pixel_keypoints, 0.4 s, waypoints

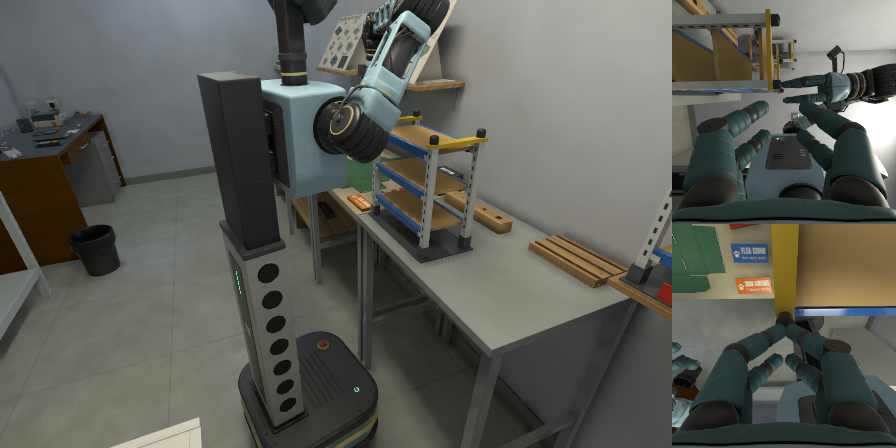R 109 -351 1077, -4 89 45, 35 43 -83, 0, tips 19 -5 131, 19 8 132, -19 9 131, -19 -9 131. L 16 -402 1199, 65 35 -68, -5 -87 -50, 31, tips 19 23 131, 19 -23 131, -19 -23 131, -19 23 130. Base. Camera 1350, -3 -88 -47

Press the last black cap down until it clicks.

R538272507533334506536336506t500505497i500492496m500491497r500509497 L482316500503312502504331498i500499500m500500500r500501500 B500500500
